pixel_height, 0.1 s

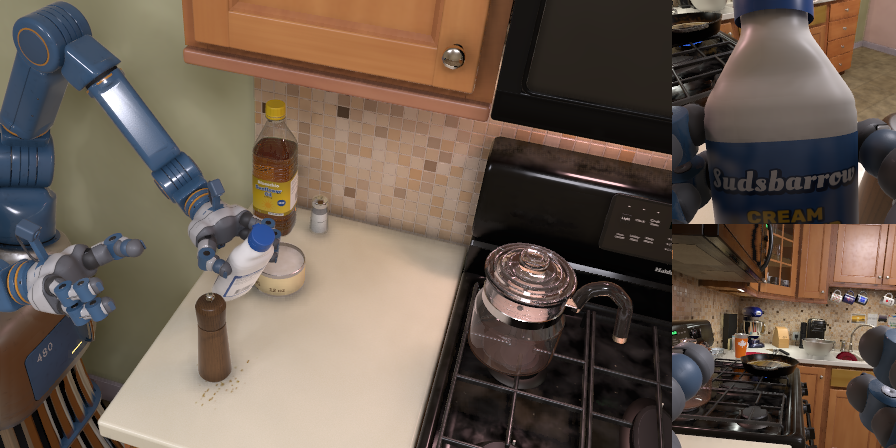R -250 623 689, 91 -37 -20, -23 -2 -97, 73, tips 0 -48 116, 15 48 118, -15 47 117. L -102 753 885, 62 14 -77, -78 -1 -62, 67, tips 0 45 116, 14 -45 117, -16 -45 118. Camera 931, 3 61 79, 100 -6 0

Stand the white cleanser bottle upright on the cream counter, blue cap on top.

R111271308500500500501t500499500i500500500m500501500 L236255168482511487485t500475492i502522495m502522494
